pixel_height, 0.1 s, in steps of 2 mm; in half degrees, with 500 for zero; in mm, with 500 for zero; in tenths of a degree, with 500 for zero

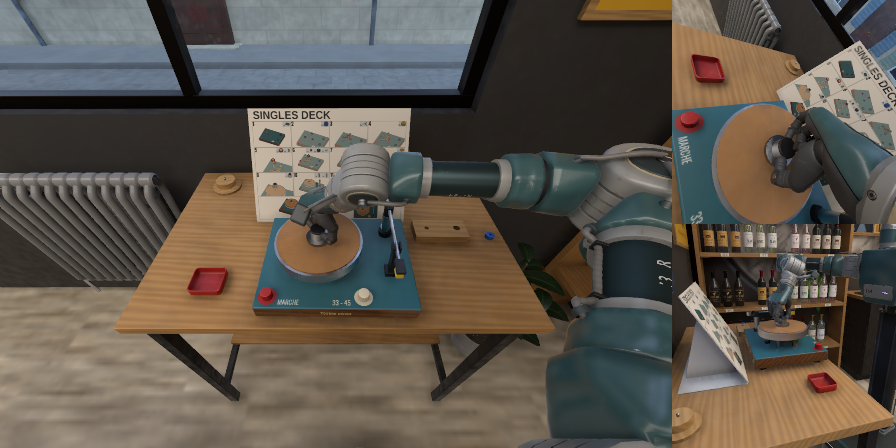R -38 418 381, 1 100 0, -65 1 76, 15, tips 17 25 106, 17 67 108, 6 44 70, -10 40 62, -21 39 56. Base. Camera 1345, 0 71 70, 100 0 0

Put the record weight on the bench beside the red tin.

R317230468500500500485t500507498i501492497m500500497r500500497l501500498 B500500500
